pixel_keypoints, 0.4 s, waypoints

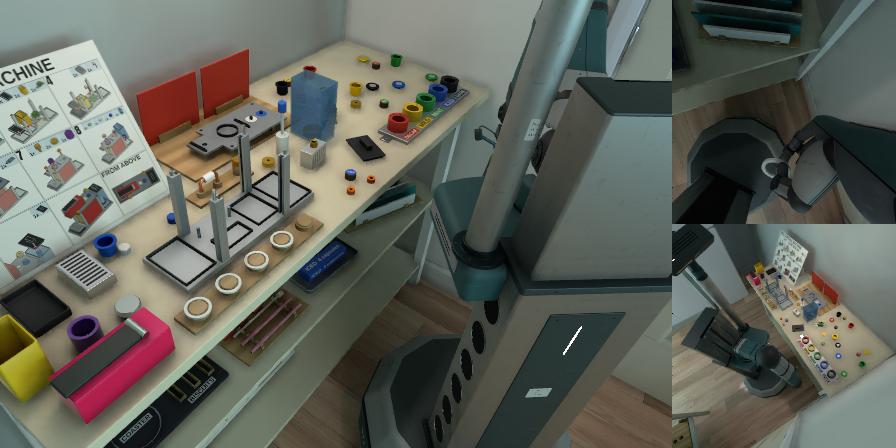R 402 -49 1298, -14 96 -23, 2 24 97, 0, tips 18 38 106, 20 52 108, 6 45 63. Base. Camera 1471, 7 -74 -66

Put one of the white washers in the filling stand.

R655359449654427455651430462t500503498i501496498m500500500 B500500500
